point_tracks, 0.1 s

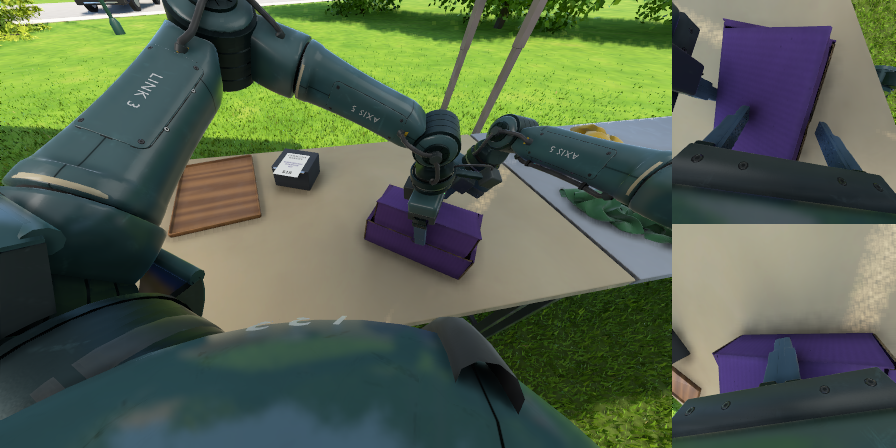R 267 -68 589, -28 47 84, 85 53 -1, 0. L 198 -6 486, 27 55 79, -47 79 -39, 90. Base. Head 26 49. Camera 471, 0 -66 -75
0: (472.8, 165.9, 0.488)
1: (433.3, 195.0, 0.589)
2: (439.8, 199.1, 0.589)
10: (430.4, 181.4, 0.391)
11: (418.3, 240.9, 0.464)
12: (433.9, 201.0, 0.508)
base: (0.000, 0.000, 0.000)
head: (0.451, 0.850)

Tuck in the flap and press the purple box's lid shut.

0: (472.7, 166.0, 0.488)
1: (433.0, 194.9, 0.589)
2: (440.0, 199.2, 0.589)
10: (429.8, 181.7, 0.394)
11: (416.4, 244.2, 0.459)
12: (432.5, 204.0, 0.511)
